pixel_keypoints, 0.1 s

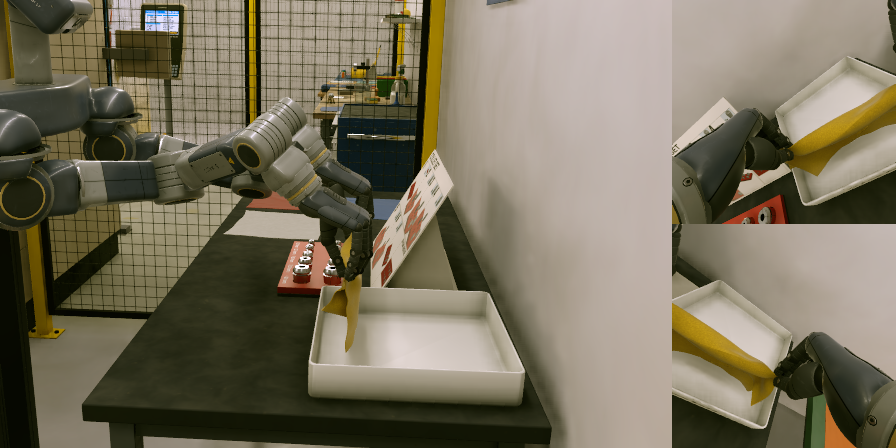R 20 69 1091, 7 96 27, 100 -5 -7, 0, tips 15 36 125, 21 49 125, 5 50 127, -12 47 122, -28 49 110. L 30 14 1287, 7 96 26, -100 5 6, 0, tips 15 -41 125, 21 -52 126, 3 -51 125, -12 -47 122, -28 -49 109. Base. Camera 554, 2 -96 -27

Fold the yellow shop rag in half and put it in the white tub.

R494451500491563500503562500t506541478i497478488m500486492r500500500l500500500 L501413500497509501508509501t506458476i497525488m502511494r500501500l500500500 B500500500
